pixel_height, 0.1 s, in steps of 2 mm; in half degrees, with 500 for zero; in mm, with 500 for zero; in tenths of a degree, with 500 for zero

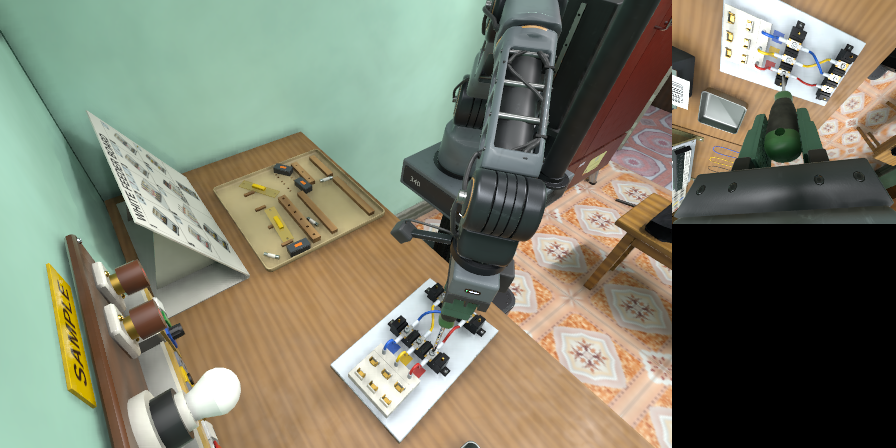R 179 467 300, -1 100 1, 30 0 95, 31. Base. Camera 1484, 0 72 70, 100 0 0

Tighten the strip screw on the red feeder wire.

R457297509500438500491 B500500500
